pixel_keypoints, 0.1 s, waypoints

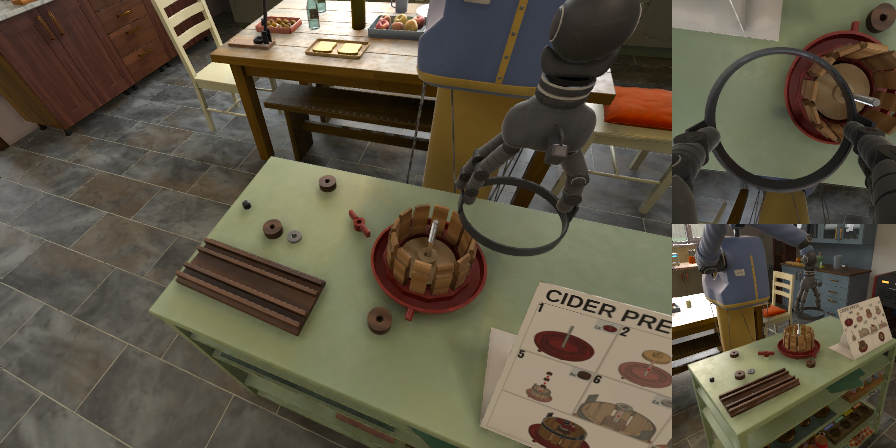R 310 -52 558, 10 64 76, -94 -18 28, 137, tips 0 -78 180, 15 72 184, -15 90 178. Camera 652, -9 -64 -77

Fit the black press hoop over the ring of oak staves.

R671355487705460482598432498t500458479i500561465m500499500
